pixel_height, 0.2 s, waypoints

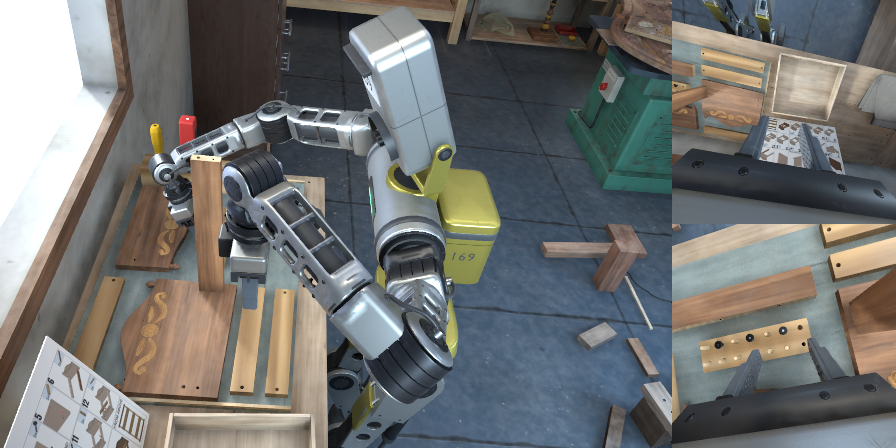R -218 1070 1125, 44 90 0, 0 0 -100, 64. L -52 678 596, 1 100 1, 0 1 -100, 42. Base. Camera 1166, 7 67 74, 99 -11 0

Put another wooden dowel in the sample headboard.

R205230093 L251287489 B500500500
